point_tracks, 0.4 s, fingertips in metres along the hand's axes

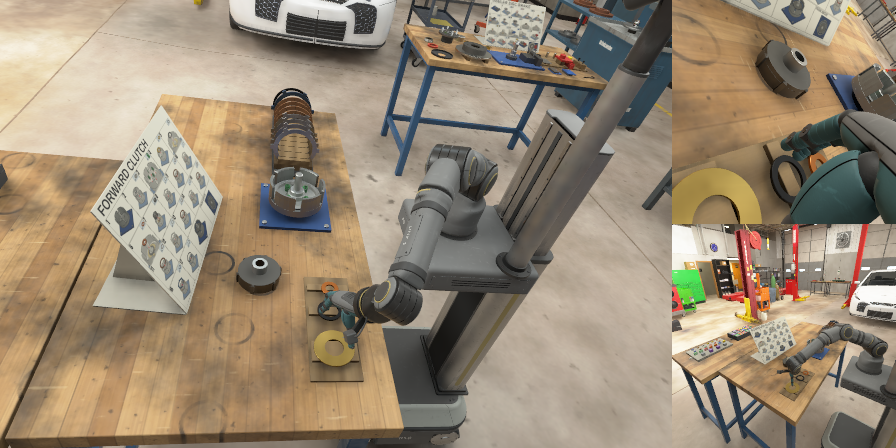R 4 207 893, -16 75 64, -54 -61 58, 81, tips 13 -11 103, 20 88 105, 6 90 105. Base. Camera 1660, 17 -76 -63
0: (347.3, 285.3, 0.816)
1: (350.7, 343.1, 0.864)
2: (323.7, 306.5, 0.922)
3 thumb: (0.013, -0.011, 0.103)
4 index: (0.020, 0.088, 0.105)
5 middle: (0.006, 0.090, 0.105)
base: (0.000, 0.000, 0.000)

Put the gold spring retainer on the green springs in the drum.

0: (345.9, 301.4, 0.826)
1: (349.7, 357.4, 0.874)
2: (321.5, 321.0, 0.930)
4 index: (0.020, 0.089, 0.105)
